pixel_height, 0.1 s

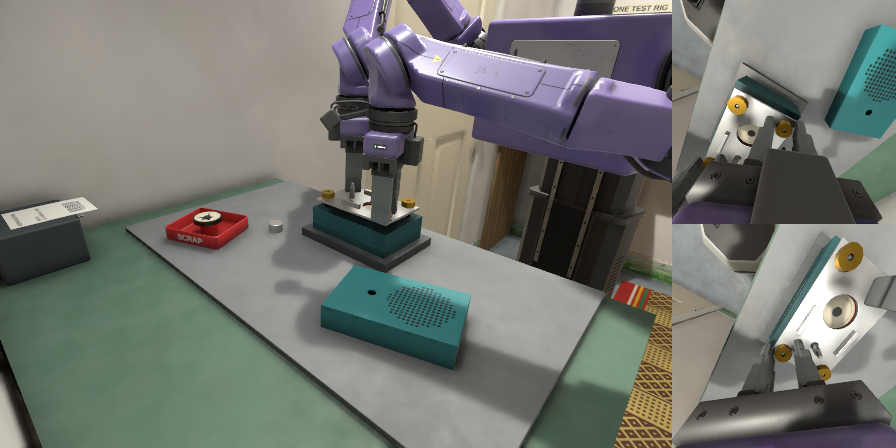R 35 230 684, 0 100 0, -4 0 -100, 29. L 79 230 554, 0 100 0, -38 0 -92, 29. Base. Camera 325, 1 42 91, 100 -2 0

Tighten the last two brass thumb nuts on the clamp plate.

R352181096500454500507 L384209096500454500507 B500500500
